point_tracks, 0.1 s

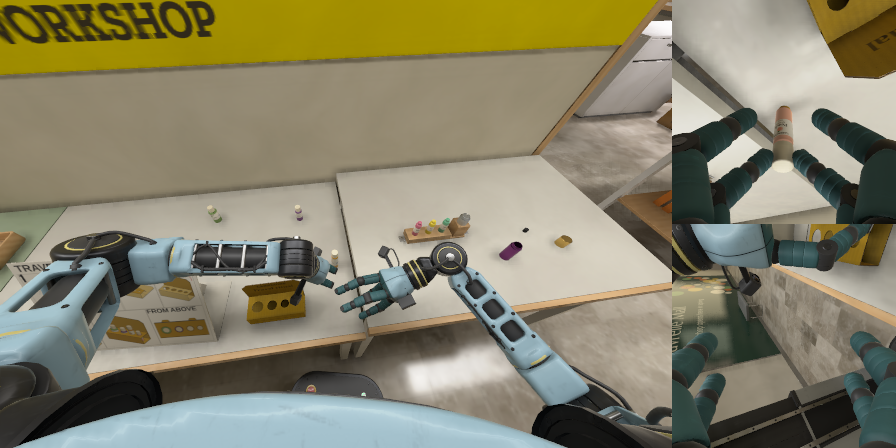R 39 177 501, -87 47 15, 39 46 80, 99, tips 19 -58 131, 19 58 131, -19 58 131, -19 -58 131. L -46 137 637, 14 31 94, -91 -34 25, 40, tips 19 28 131, 19 -28 131, -19 -16 131, -19 14 130. Base. Camera 1542, 0 -61 -79
0: (401.6, 279.4, 0.483)
1: (342.9, 297.2, 0.453)
2: (360.3, 306.6, 0.549)
3: (0.019, -0.058, 0.131)
4: (0.019, 0.058, 0.131)
5: (-0.019, 0.058, 0.131)
6: (-0.019, -0.058, 0.131)
10: (308.1, 265.5, 0.524)
11: (309.5, 267.1, 0.644)
12: (328.3, 275.4, 0.629)
13: (0.019, 0.028, 0.131)
14: (0.019, -0.028, 0.131)
15: (-0.019, -0.016, 0.131)
16: (-0.019, 0.014, 0.130)
base: (0.000, 0.000, 0.000)

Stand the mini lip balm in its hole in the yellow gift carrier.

0: (401.6, 279.4, 0.482)
1: (342.8, 297.3, 0.453)
2: (360.4, 306.6, 0.549)
3: (0.019, -0.057, 0.131)
10: (294.1, 288.7, 0.490)
11: (297.5, 283.1, 0.611)
12: (317.9, 290.2, 0.600)
15: (-0.019, -0.003, 0.126)
16: (-0.019, 0.001, 0.125)
